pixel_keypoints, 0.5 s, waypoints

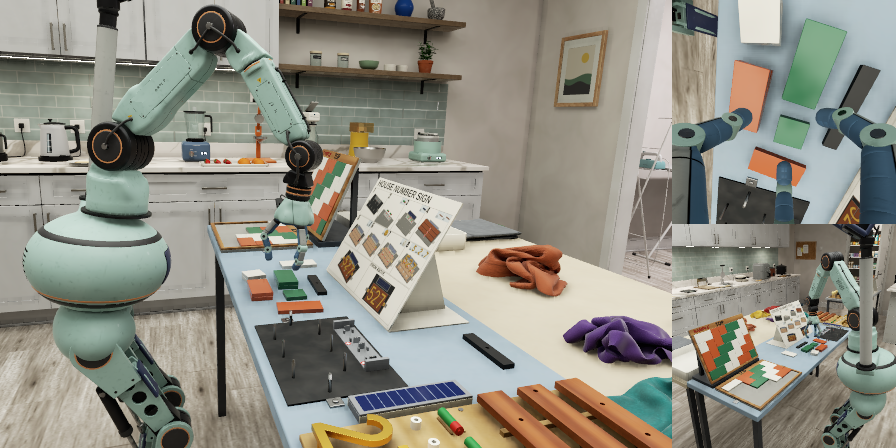R -117 83 1222, -18 96 22, 98 17 6, 72, tips 0 -44 147, 38 22 146, -38 22 147. Base. Camera 1232, 3 -98 -21

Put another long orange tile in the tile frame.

R463528418434603407475608423t500500500i501500500m500500500 B500500500
